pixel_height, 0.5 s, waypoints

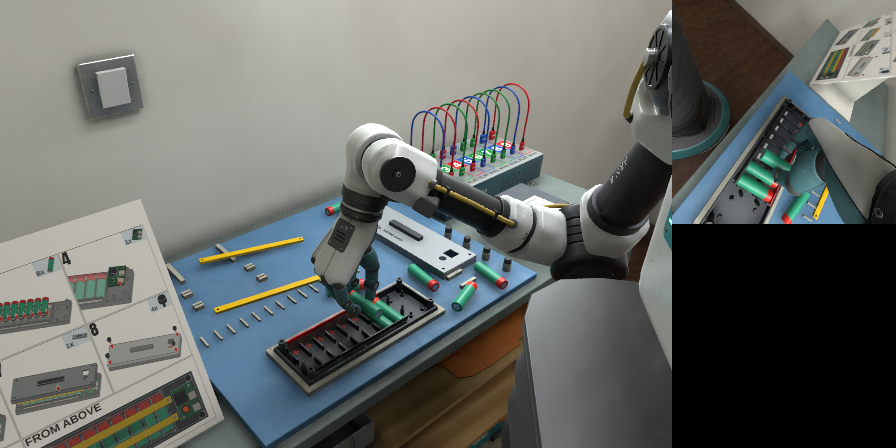R 31 524 655, 24 95 20, -72 32 -61, 6, tips 15 31 124, 16 59 125, 7 45 63, -10 43 56, -22 42 51. Base. Camera 595, -1 51 86, 100 1 0

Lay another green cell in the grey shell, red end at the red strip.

R365303064502502498494t501509497i501492497m500500500r500500500l500500500 B500500500
